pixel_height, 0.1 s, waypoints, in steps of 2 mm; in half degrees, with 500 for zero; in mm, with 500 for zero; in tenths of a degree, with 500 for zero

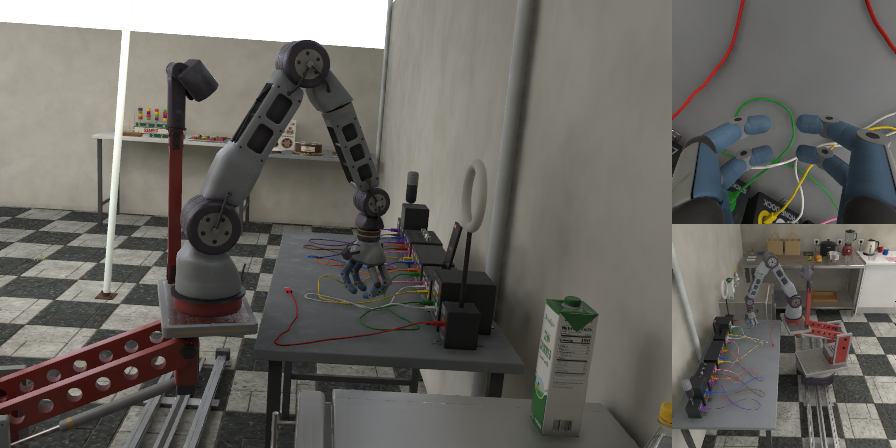R 112 548 1657, 1 100 1, -71 0 70, 24, tips 19 -20 131, 18 20 130, -18 20 130, -18 -20 130. Base. Camera 1420, 1 21 98, 100 -7 0

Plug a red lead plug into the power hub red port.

R333285434499449501501t499499500i500500500m500500500r500500500 B500500499
